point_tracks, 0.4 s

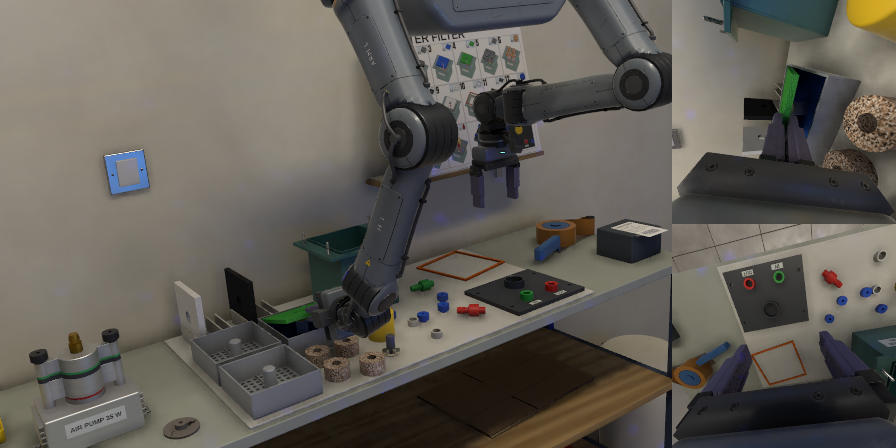R 367 -61 1614, 9 96 27, -85 22 -48, 94. L -44 182 1441, -47 11 87, 24 97 1, 8. Base. Camera 651, -9 -96 -27
0: (493.2, 144.8, 1.581)
1: (513.1, 191.6, 1.641)
2: (476.1, 201.6, 1.587)
10: (341.8, 312.2, 1.336)
11: (315.2, 318.5, 1.441)
12: (311.9, 305.5, 1.441)
base: (0.000, 0.000, 0.000)

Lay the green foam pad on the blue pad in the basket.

0: (493.2, 144.8, 1.581)
1: (513.2, 191.6, 1.641)
2: (476.2, 201.6, 1.587)
10: (342.2, 316.0, 1.338)
11: (316.2, 324.5, 1.443)
12: (311.8, 306.7, 1.443)
